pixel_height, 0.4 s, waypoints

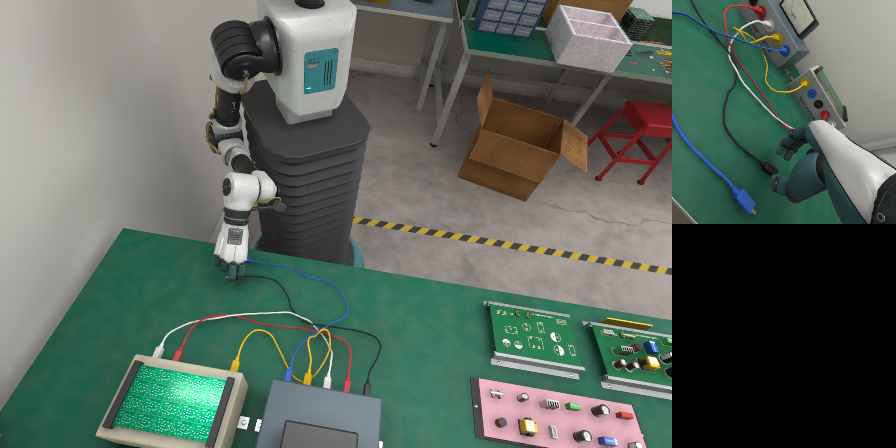R -201 823 481, -21 98 -7, 9 -5 -99, 28, tips 15 25 124, 24 68 125, 7 68 126, -10 41 66, -22 39 60. Base. Camera 870, 6 78 62, 100 -8 0

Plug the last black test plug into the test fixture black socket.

R236275015500500500499t501500500i500501500m500500500r500500500l500500500 B500500500
